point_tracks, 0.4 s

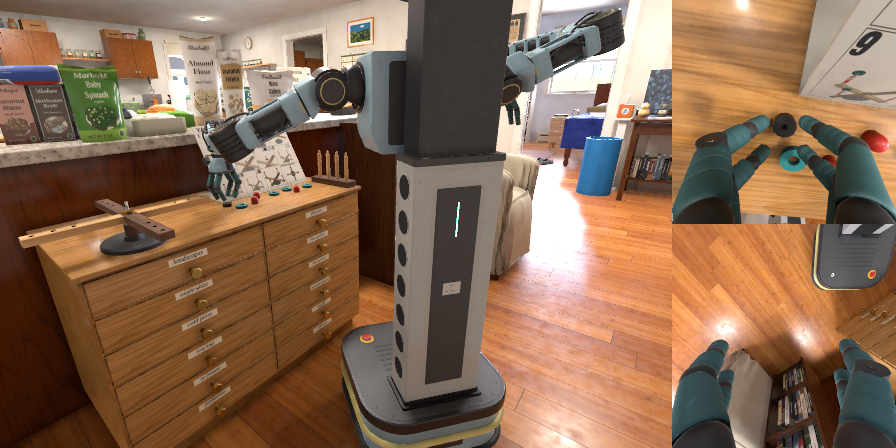R 580 -364 1273, 3 94 33, -98 10 -19, 112, tips 19 -66 131, 19 66 131, -19 66 131, -19 -66 131. L -384 -102 1244, 3 94 34, 56 -30 78, 30, tips 19 23 131, 19 -23 131, -19 -23 131, -19 23 131. Base. Camera 1036, -3 -94 -34
0: (501.7, 85.1, 1.233)
1: (513.8, 120.3, 1.285)
2: (480.9, 122.0, 1.260)
3: (0.019, -0.066, 0.131)
4: (0.019, 0.066, 0.131)
5: (-0.019, 0.066, 0.131)
6: (-0.019, -0.066, 0.131)
10: (219.9, 159.4, 1.204)
11: (230.4, 192.2, 1.264)
12: (219.1, 195.5, 1.225)
13: (0.019, 0.023, 0.131)
14: (0.019, -0.023, 0.131)
15: (-0.019, -0.023, 0.131)
16: (-0.019, 0.023, 0.131)
base: (0.000, 0.000, 0.000)

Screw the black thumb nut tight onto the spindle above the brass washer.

0: (501.6, 85.1, 1.233)
1: (513.7, 120.3, 1.285)
2: (480.9, 122.0, 1.260)
10: (221.1, 167.0, 1.213)
11: (231.3, 199.3, 1.273)
12: (220.2, 202.7, 1.235)
13: (0.019, 0.022, 0.131)
